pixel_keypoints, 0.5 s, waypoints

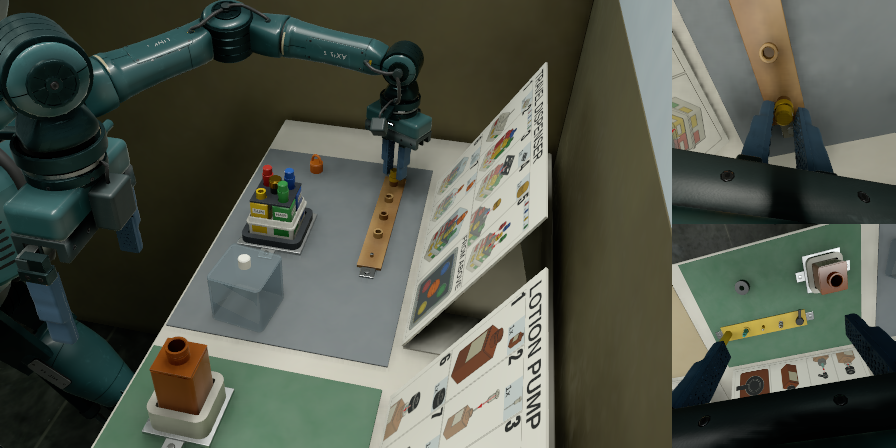R -213 51 619, -1 78 62, 23 -60 76, 110. L 108 -100 1264, -1 79 62, -75 -41 51, 20. Base. Camera 743, 1 -79 -62

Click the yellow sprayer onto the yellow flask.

L562322493552405491563413496 B500500500
